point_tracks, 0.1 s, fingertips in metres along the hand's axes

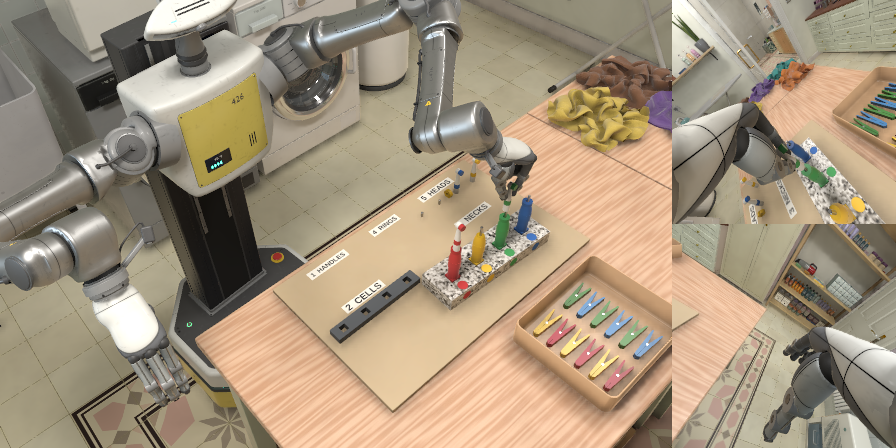R -272 215 953, 6 68 73, 57 58 -58, 104, tips 9 -10 133, 25 112 135, 7 113 135, -11 113 131. L 349 -66 1218, 9 66 74, -88 40 -25, 0, tips 16 -37 134, 17 -59 136, 7 -48 68, -11 -47 60. Base. Camera 1076, -6 -68 -73
0: (138.7, 316.9, 0.864)
1: (146.1, 332.9, 0.989)
2: (178.1, 389.0, 0.917)
3 thumb: (0.009, -0.010, 0.133)
4 index: (0.025, 0.112, 0.135)
5 middle: (0.007, 0.113, 0.135)
6 ring: (-0.011, 0.113, 0.131)
10: (516.6, 144.9, 1.129)
11: (504.7, 192.2, 1.215)
12: (512.9, 188.3, 1.220)
13 thumb: (0.016, -0.037, 0.134)
14 index: (0.017, -0.059, 0.136)
15 middle: (0.007, -0.048, 0.068)
16 ring: (-0.011, -0.047, 0.060)
base: (0.000, 0.000, 0.000)

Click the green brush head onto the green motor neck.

0: (138.7, 316.9, 0.864)
1: (146.1, 332.8, 0.989)
2: (178.1, 388.9, 0.917)
10: (516.2, 145.5, 1.130)
11: (504.9, 193.0, 1.216)
12: (512.8, 189.0, 1.221)
13 thumb: (0.019, -0.051, 0.130)
14 index: (0.020, -0.046, 0.132)
